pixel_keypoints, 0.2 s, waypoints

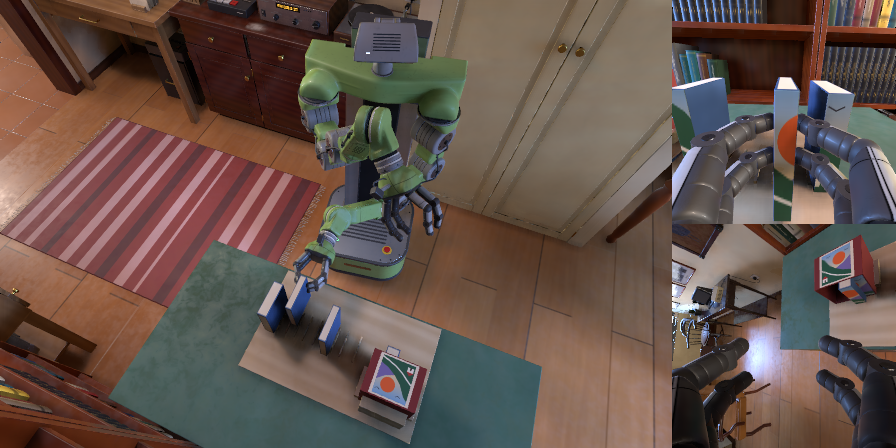R 185 12 894, 42 89 17, -68 18 72, 64, tips 18 -40 147, 18 40 147, -18 40 147, -18 -40 147. L -92 179 1163, -39 79 -47, -92 -32 21, 13, tips 18 16 145, 18 -14 145, -18 -14 145, -18 15 145. Base. Camera 1199, -1 -53 -85

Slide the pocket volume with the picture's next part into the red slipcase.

R560435501597501497564511503t500500500i500501500m500501500r500500500 L500513521482558518488561521t500475487i500535478m500536478r500464478 B500500500
